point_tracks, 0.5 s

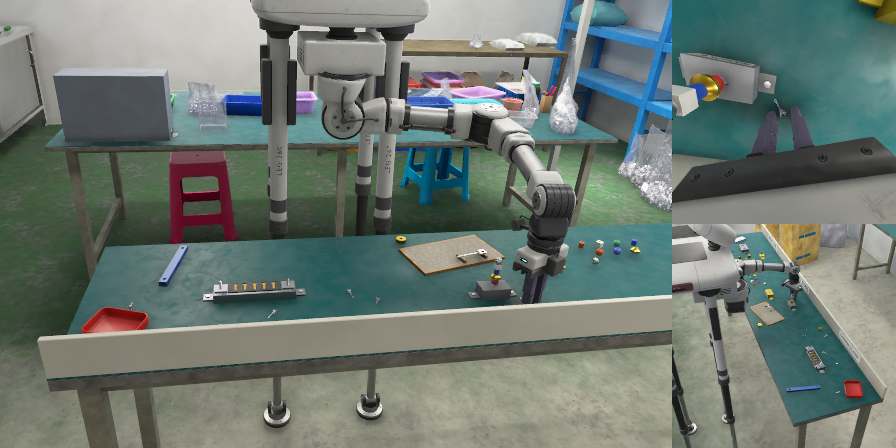R 417 156 1157, -3 90 44, 83 -22 51, 19. Base. Camera 1502, 4 -90 -44
0: (542.2, 246.5, 1.105)
1: (524.9, 298.8, 1.147)
2: (537.0, 293.5, 1.167)
base: (0.000, 0.000, 0.000)

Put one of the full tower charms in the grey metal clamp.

0: (542.2, 246.3, 1.105)
1: (526.9, 297.9, 1.150)
2: (535.3, 294.2, 1.164)
